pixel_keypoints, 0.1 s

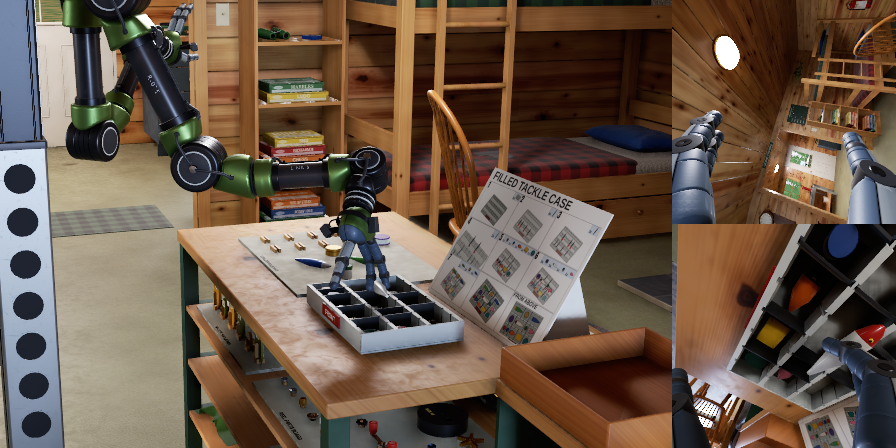R 51 120 1987, 9 100 0, 51 -5 86, 126, tips 0 -104 126, 12 49 146, -12 76 146. L -409 -537 2880, 35 -51 78, 9 85 51, 126, tips 0 75 145, 12 -74 147, -12 -74 147. Base. Camera 718, 1 -97 -26

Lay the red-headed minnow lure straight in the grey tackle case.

R518502502t500501500i500506499m500493503 L334238500359250500350177500i500500500m500500500 B500500500
